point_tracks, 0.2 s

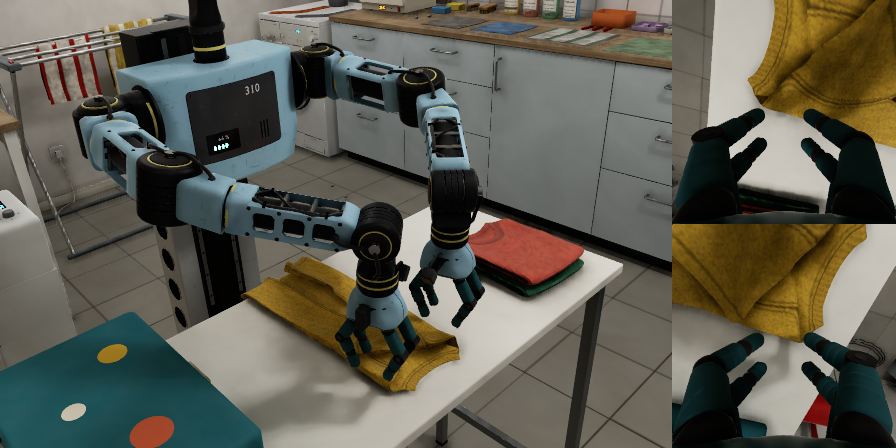R 63 205 950, 3 87 49, 85 23 -47, 40, tips 19 -28 131, 19 28 131, -19 28 131, -19 -28 131. L 184 143 1054, 3 88 48, -85 -22 47, 39, tips 19 28 131, 19 -28 131, -19 -27 131, -19 28 131. Base. Camera 688, -6 -88 -47
0: (376.4, 293.0, 0.892)
1: (358.8, 350.7, 0.964)
2: (393.8, 363.9, 0.936)
3: (0.019, -0.028, 0.131)
4: (0.019, 0.028, 0.131)
5: (-0.019, 0.028, 0.131)
6: (-0.019, -0.028, 0.131)
10: (447.8, 246.8, 0.996)
11: (427.7, 302.7, 1.068)
12: (460.6, 312.9, 1.040)
13: (0.019, 0.028, 0.131)
14: (0.019, -0.028, 0.131)
15: (-0.019, -0.027, 0.131)
16: (-0.019, 0.028, 0.131)
base: (0.000, 0.000, 0.000)

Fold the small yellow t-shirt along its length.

0: (379.4, 293.6, 0.894)
1: (361.9, 351.4, 0.966)
2: (396.9, 364.4, 0.938)
10: (447.7, 246.9, 0.996)
11: (427.5, 302.8, 1.068)
12: (460.7, 313.0, 1.040)
13: (0.019, 0.028, 0.132)
15: (-0.019, -0.028, 0.131)
